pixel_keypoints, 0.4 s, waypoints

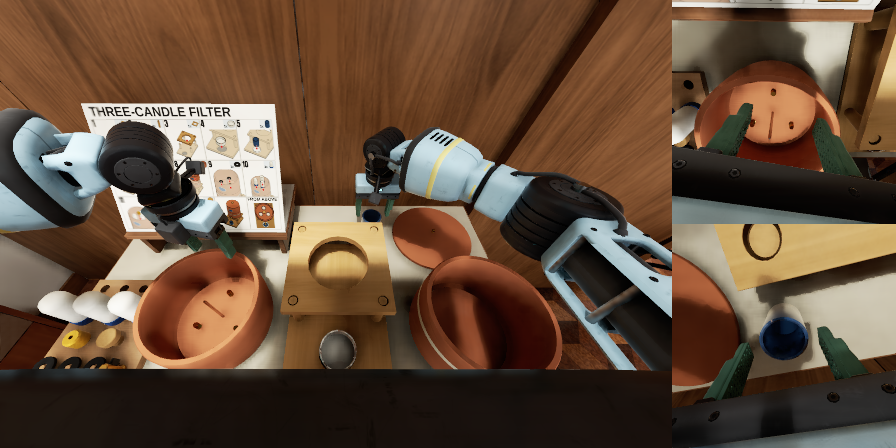R 106 -36 650, 1 63 78, -100 0 1, 72. L -247 48 448, 2 63 77, 97 16 -15, 67. Base. Head 0 51. Camera 557, 0 -63 -78

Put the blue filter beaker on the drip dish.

R539448555 L344472499397540500358528499 B500500500
